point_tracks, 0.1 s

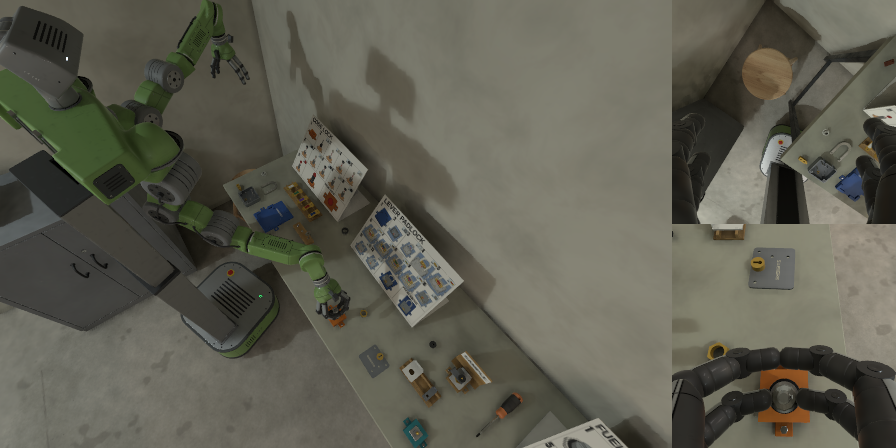R 9 325 1128, 37 84 39, -81 50 -32, 0, tips 18 -9 130, 18 4 130, -18 17 130, -18 -18 130. L -469 -657 1387, 0 53 85, 95 26 -17, 126, tips 18 74 147, 18 -74 147, -18 -74 147, -18 74 147. Base. Camera 1213, -1 -54 -84
0: (324.9, 287.6, 1.081)
1: (339.7, 311.3, 1.132)
2: (335.3, 314.5, 1.125)
3: (0.018, -0.009, 0.130)
4: (0.018, 0.004, 0.130)
5: (-0.018, 0.017, 0.130)
6: (-0.018, -0.018, 0.130)
10: (221.1, 48.0, 1.286)
11: (244.3, 78.3, 1.375)
12: (215.0, 72.3, 1.399)
13: (0.018, 0.074, 0.147)
14: (0.018, -0.074, 0.147)
15: (-0.018, -0.074, 0.147)
16: (-0.018, 0.074, 0.147)
base: (0.000, 0.000, 0.000)

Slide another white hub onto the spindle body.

0: (324.8, 288.8, 1.090)
1: (339.6, 312.1, 1.141)
2: (335.2, 315.4, 1.134)
3: (0.018, -0.007, 0.129)
4: (0.018, 0.002, 0.128)
5: (-0.018, 0.014, 0.129)
6: (-0.018, -0.015, 0.129)
10: (221.2, 48.0, 1.286)
11: (244.4, 78.2, 1.375)
12: (215.1, 72.3, 1.400)
